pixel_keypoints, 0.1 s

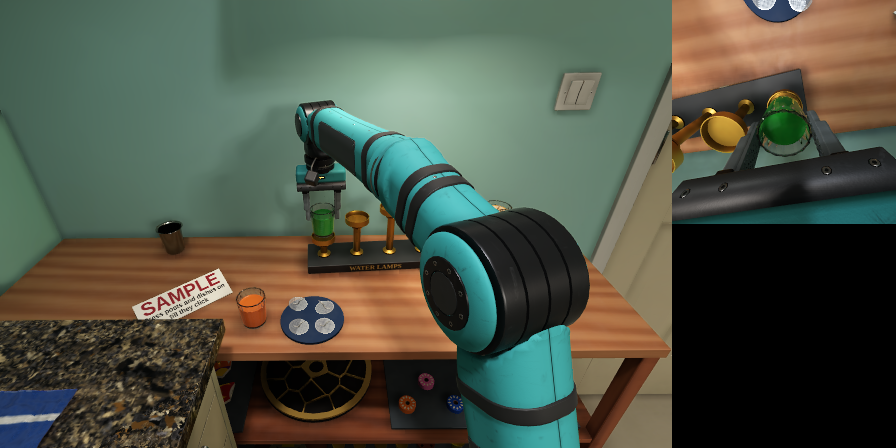R -32 -25 920, 2 85 53, -100 5 -4, 58. Base. Camera 609, -2 -85 -53

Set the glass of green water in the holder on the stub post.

R484423507501489507472491507
